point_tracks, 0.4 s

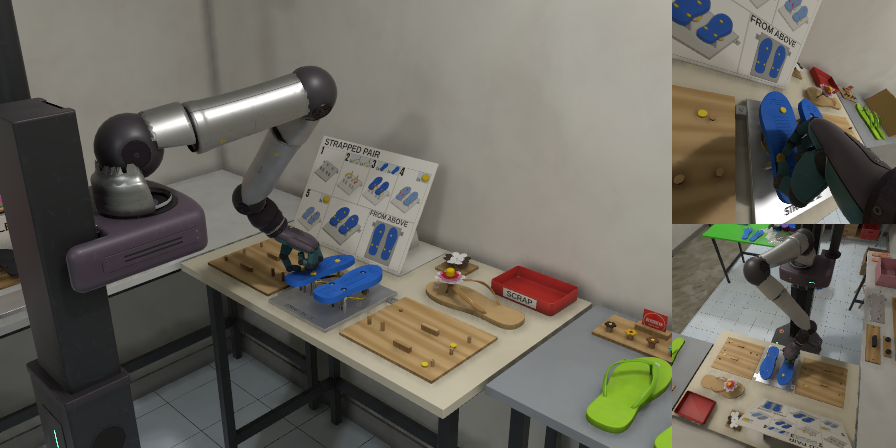R -78 118 1675, 4 92 39, 99 -9 12, 1, tips 17 34 106, 19 57 107, 6 44 65, -10 42 58, -22 41 53. Base. Camera 800, -3 -92 -38
0: (299.8, 226.0, 1.628)
1: (298.2, 272.3, 1.673)
2: (307.1, 271.5, 1.676)
3: (0.017, 0.034, 0.106)
4: (0.019, 0.057, 0.107)
5: (0.006, 0.044, 0.065)
6: (-0.010, 0.042, 0.058)
7: (-0.022, 0.041, 0.053)
base: (0.000, 0.000, 0.000)

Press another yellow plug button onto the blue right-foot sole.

0: (299.6, 226.0, 1.629)
1: (295.6, 272.6, 1.673)
2: (309.2, 271.3, 1.677)
3: (0.017, 0.025, 0.106)
4: (0.018, 0.067, 0.107)
5: (0.006, 0.043, 0.069)
6: (-0.010, 0.042, 0.060)
7: (-0.022, 0.041, 0.055)
